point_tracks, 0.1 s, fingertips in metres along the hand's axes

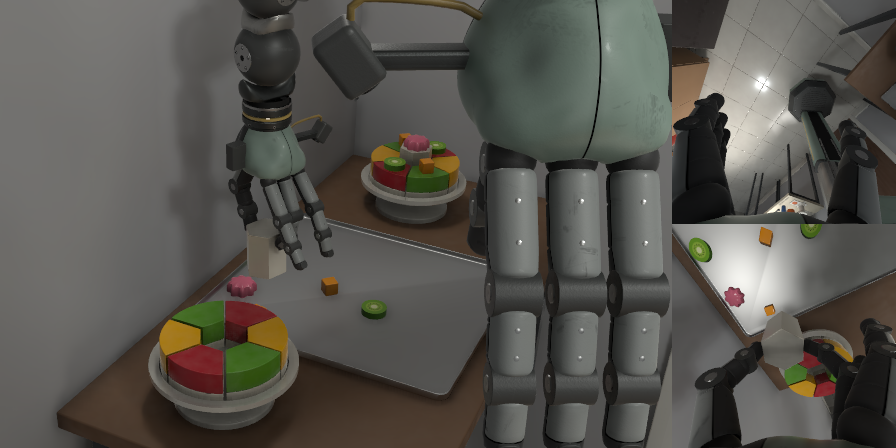R -88 7 1193, -4 88 48, 69 37 -63, 42, tips 0 -31 145, 23 88 139, 0 28 146, -23 90 139. L 82 37 414, -4 88 47, -6 -48 88, 126, tips 0 76 145, 23 -74 147, 0 -74 147, -23 -74 147. Base. Camera 741, 4 -88 -47
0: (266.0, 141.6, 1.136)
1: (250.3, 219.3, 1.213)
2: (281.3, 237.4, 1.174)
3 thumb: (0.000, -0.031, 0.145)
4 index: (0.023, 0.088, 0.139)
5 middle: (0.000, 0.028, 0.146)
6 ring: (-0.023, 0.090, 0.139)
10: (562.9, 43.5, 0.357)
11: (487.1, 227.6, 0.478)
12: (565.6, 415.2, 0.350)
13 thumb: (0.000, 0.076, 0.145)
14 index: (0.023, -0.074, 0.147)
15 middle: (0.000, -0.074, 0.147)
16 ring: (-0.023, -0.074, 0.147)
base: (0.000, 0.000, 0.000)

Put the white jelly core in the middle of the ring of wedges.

0: (246.9, 160.2, 1.085)
1: (236.4, 242.4, 1.158)
2: (258.7, 258.0, 1.126)
3 thumb: (0.000, -0.028, 0.144)
4 index: (0.023, 0.089, 0.139)
5 middle: (0.000, 0.023, 0.145)
6 ring: (-0.023, 0.094, 0.136)
10: (562.5, 44.3, 0.357)
11: (486.9, 228.1, 0.478)
12: (565.5, 416.2, 0.350)
